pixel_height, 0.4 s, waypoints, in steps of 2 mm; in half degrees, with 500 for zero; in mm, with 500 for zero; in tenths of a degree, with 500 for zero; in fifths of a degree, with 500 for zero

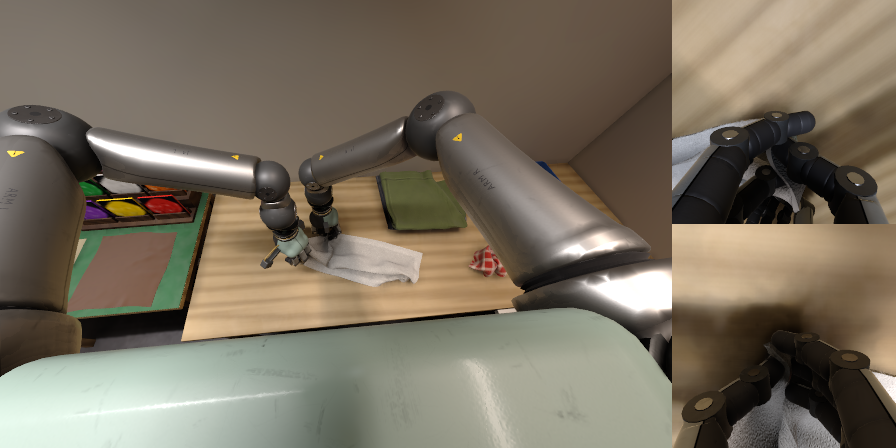R -32 700 396, 6 100 1, 97 -6 22, 3, tips 0 -9 145, 23 0 146, 0 12 148, -23 7 144. L -119 621 271, 0 100 0, -79 0 61, 0, tips 0 0 141, 23 12 140, 0 -15 150, -23 7 141. Base. Head -5 58. Camera 1483, 0 85 53, 100 0 0

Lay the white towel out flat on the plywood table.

R327230399500510503497t500526484i500487493m500481492r500494497 L295255431500498500500t500482488i500500500m500526489r500501499 B500500500
